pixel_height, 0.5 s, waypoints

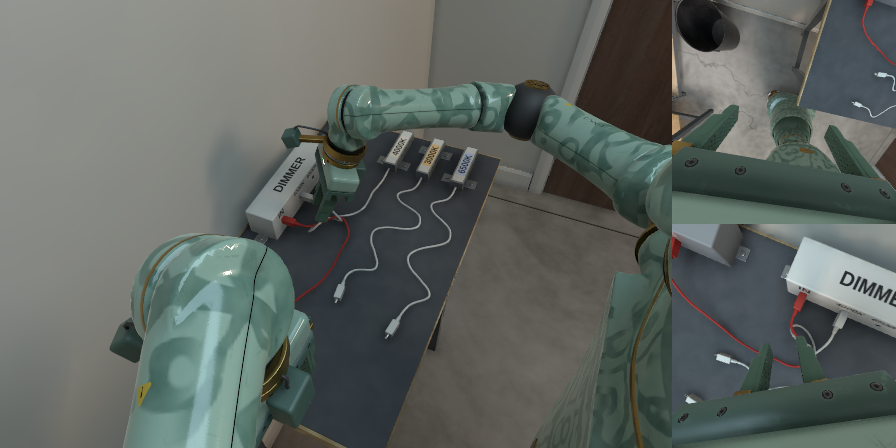R -71 649 583, -35 94 -6, -17 0 98, 31. L -88 450 148, 0 100 1, 43 0 90, 110. Base. Camera 743, -5 77 64, 100 7 0

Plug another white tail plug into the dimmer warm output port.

R332250079501417500500 L272419293500500500500 B500500500
